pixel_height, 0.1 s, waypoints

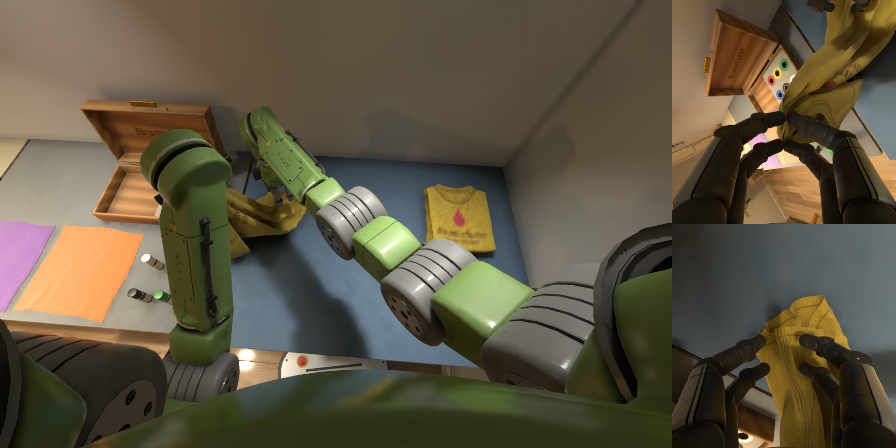R -166 712 467, -3 100 2, 51 3 -86, 36, tips 19 -27 146, 18 25 146, -18 25 146, -18 -25 146. L -290 470 310, -47 78 41, 52 62 -59, 0, tips 19 9 145, 18 -6 143, -18 -7 144, -18 7 144. Base. Head -6 63. Camera 779, 0 89 45, 100 0 0

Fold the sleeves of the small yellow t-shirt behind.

R275193062499497499504t500499500i500503500m500503500r500497500 L185190309500500500501t500478488i500529482m500530480r500470481 B500500500
